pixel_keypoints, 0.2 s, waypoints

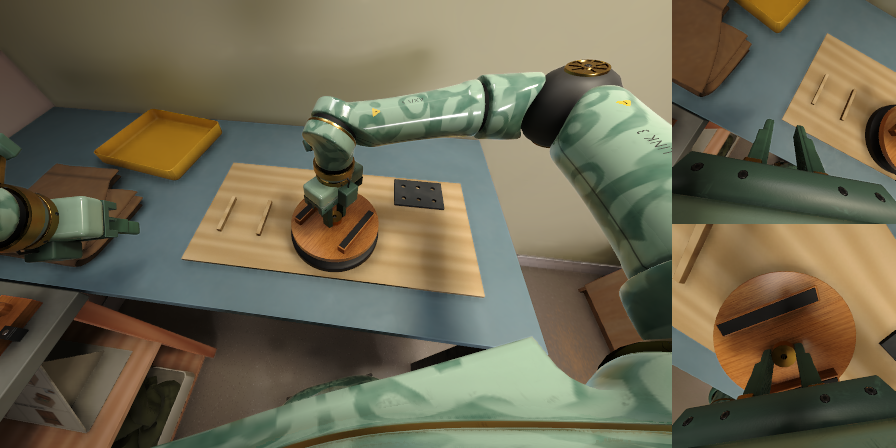R -3 -17 528, 0 58 82, 69 -59 41, 30. L -349 9 391, -7 10 99, 99 -12 8, 29. Camera 501, 0 -57 -82

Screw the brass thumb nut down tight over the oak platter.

R497424496489493505506480491 L196494500
